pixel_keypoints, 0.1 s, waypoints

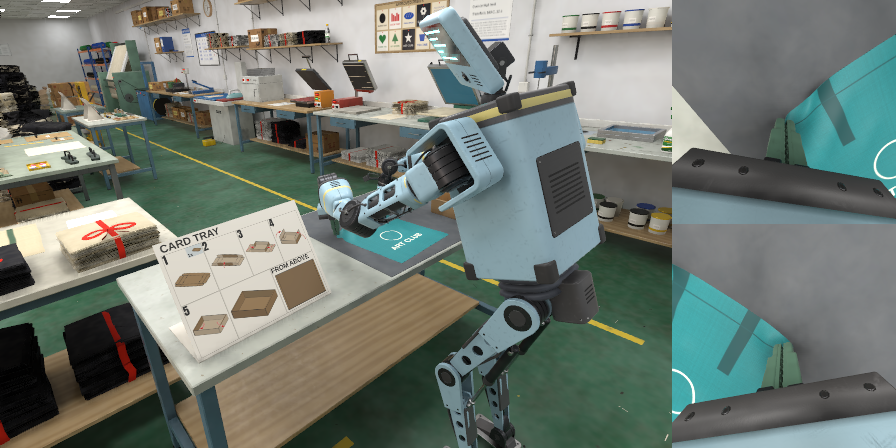R 181 -49 1754, -21 92 32, 3 -32 95, 2. L 1 29 1597, 14 85 50, 99 -12 -8, 2. Base. Camera 1474, -5 -92 -40

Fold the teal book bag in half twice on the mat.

R547435494541476494540473494 L495462494504501494496503495 B500500500
